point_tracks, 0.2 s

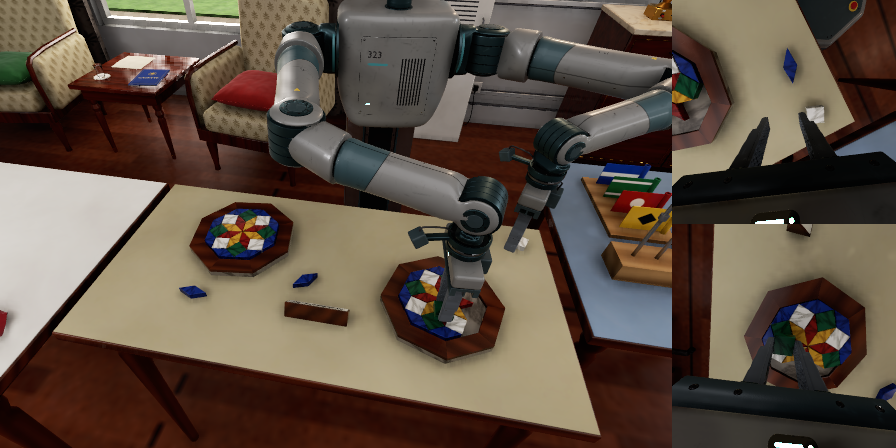R 214 162 740, -1 73 68, 12 -68 73, 34. L 420 34 886, -1 73 68, 56 -56 61, 51. Base. Camera 695, 1 -73 -68
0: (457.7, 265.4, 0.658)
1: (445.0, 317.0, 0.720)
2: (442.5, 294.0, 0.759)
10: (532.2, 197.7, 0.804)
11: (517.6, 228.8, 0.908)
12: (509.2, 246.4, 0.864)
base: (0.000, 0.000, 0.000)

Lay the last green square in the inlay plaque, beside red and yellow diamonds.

0: (481.9, 261.9, 0.668)
1: (469.9, 311.3, 0.733)
2: (462.0, 292.9, 0.766)
10: (541.0, 190.6, 0.828)
11: (526.2, 221.6, 0.931)
12: (517.9, 238.3, 0.888)
